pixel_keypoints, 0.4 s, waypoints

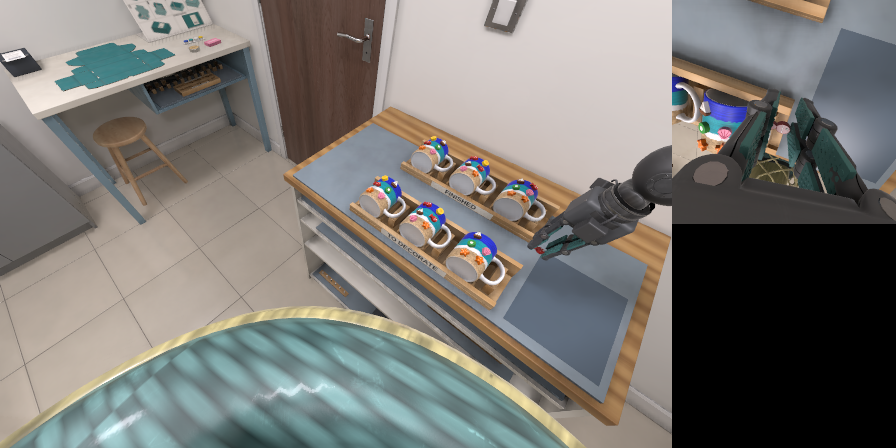R 450 41 588, -14 48 87, 71 66 -25, 21. Base. Camera 1439, 0 -61 -80

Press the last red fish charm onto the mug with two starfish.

R727497544667515536672525553 B500500500
